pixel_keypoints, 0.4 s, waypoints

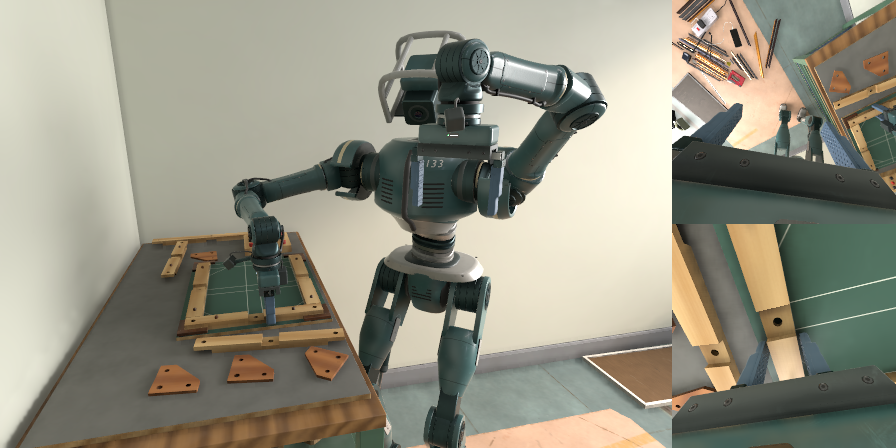R -158 214 1040, 2 96 28, -22 -27 94, 44. L 187 -34 693, 1 96 28, -85 -14 51, 110. Base. Camera 529, -1 -96 -28

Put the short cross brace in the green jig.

R430557498435637494433617502 L620351500 B500500500
